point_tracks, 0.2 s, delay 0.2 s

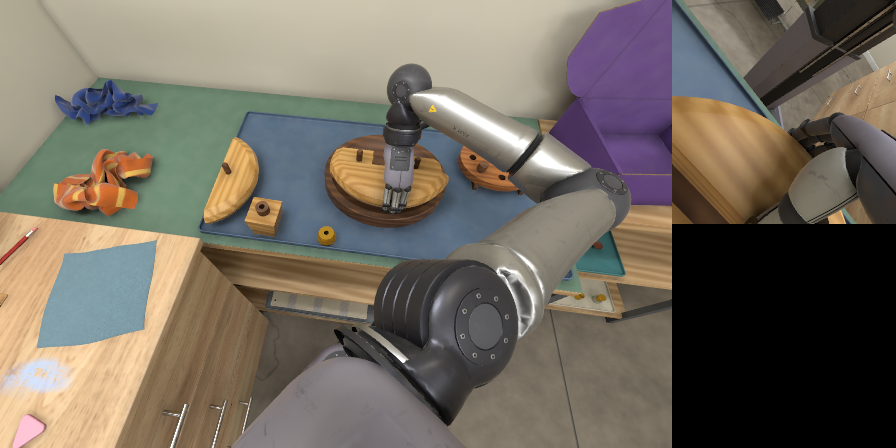R 125 -67 608, 2 32 95, -9 94 -32, 80, tips 14 -15 101, 17 77 105, 4 78 105, -11 79 102. Base. Head -45 61. Camera 607, 0 -49 -87
0: (408.2, 159.2, 0.494)
1: (396.4, 168.6, 0.624)
2: (395.3, 212.8, 0.592)
3: (0.014, -0.015, 0.101)
4: (0.017, 0.077, 0.105)
5: (0.004, 0.078, 0.105)
6: (-0.011, 0.079, 0.102)
base: (0.000, 0.000, 0.000)
head: (-0.789, 1.061)

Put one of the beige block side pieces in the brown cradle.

0: (406.5, 166.4, 0.508)
1: (395.2, 177.3, 0.635)
2: (394.5, 214.1, 0.608)
3: (0.011, -0.006, 0.103)
4: (0.017, 0.060, 0.105)
5: (0.004, 0.067, 0.104)
6: (-0.010, 0.073, 0.102)
head: (-0.787, 1.061)
